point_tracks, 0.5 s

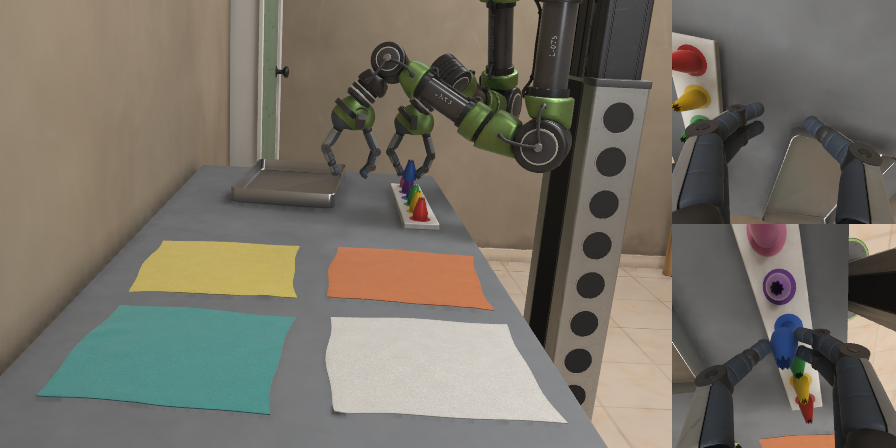R 175 -127 1592, -5 96 28, 99 9 -12, 25, tips 0 -23 145, 12 19 147, -12 19 147. L 30 -117 1437, -5 96 28, -100 -2 -9, 44, tips 0 31 145, 12 -30 147, -12 -29 147. Base. Camera 397, 5 -96 -28
0: (413.6, 118.3, 1.558)
1: (399.7, 168.5, 1.595)
2: (418.9, 170.0, 1.589)
3: (0.000, -0.023, 0.145)
4: (0.012, 0.019, 0.147)
5: (-0.012, 0.019, 0.147)
10: (352.5, 111.7, 1.403)
11: (334.3, 167.8, 1.434)
12: (364.1, 168.7, 1.440)
13: (0.000, 0.031, 0.145)
14: (0.012, -0.030, 0.147)
15: (-0.012, -0.029, 0.147)
base: (0.000, 0.000, 0.000)

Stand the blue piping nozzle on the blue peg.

0: (415.7, 124.6, 1.559)
1: (405.1, 174.9, 1.595)
2: (418.0, 175.9, 1.591)
3: (0.000, -0.021, 0.145)
4: (0.012, 0.017, 0.146)
5: (-0.012, 0.017, 0.146)
10: (352.5, 111.6, 1.403)
11: (334.3, 167.8, 1.434)
12: (364.1, 168.7, 1.440)
13: (0.000, 0.032, 0.145)
15: (-0.012, -0.030, 0.147)
